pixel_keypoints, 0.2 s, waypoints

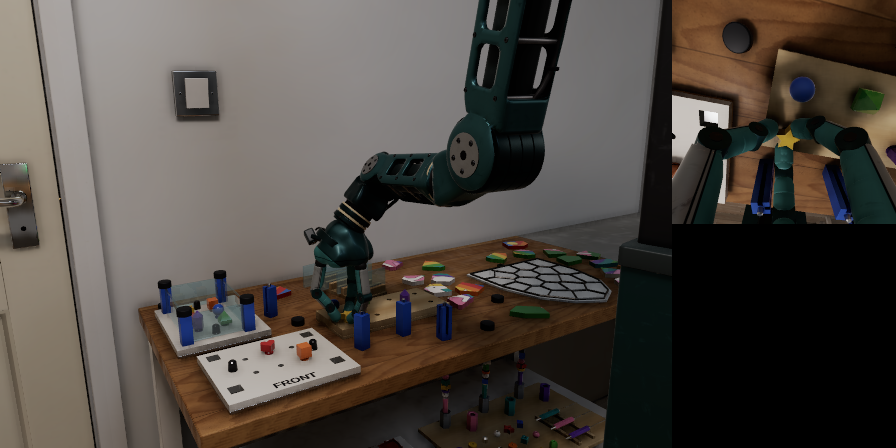R 16 152 897, 2 98 22, 98 -6 18, 15, tips 0 -15 152, 14 8 152, -13 8 152. Base. Camera 381, -3 -98 -22

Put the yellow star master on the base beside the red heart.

R507528499502630501514628498t500508497i489493495m511493495
